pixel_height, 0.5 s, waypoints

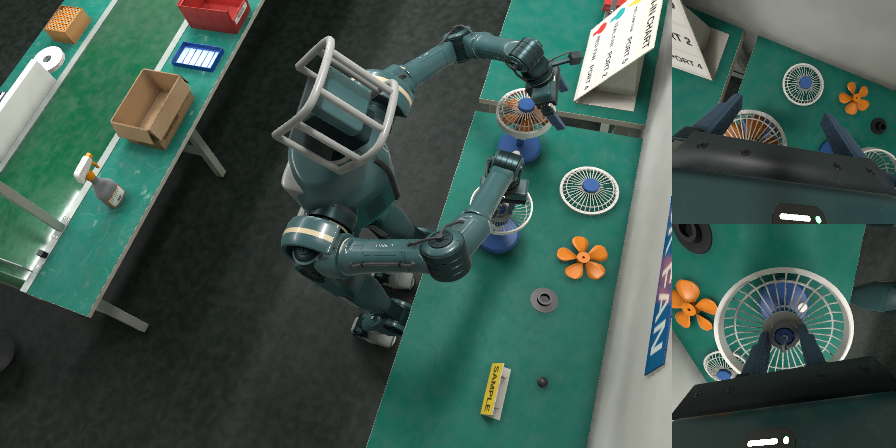R 174 1296 659, 0 100 0, -98 0 22, 38. L 346 1188 878, 49 86 -12, -23 0 -97, 110. Base. Camera 1463, -18 88 44, 98 20 0

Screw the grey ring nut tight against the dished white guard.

R499207167500505500515 L560106275
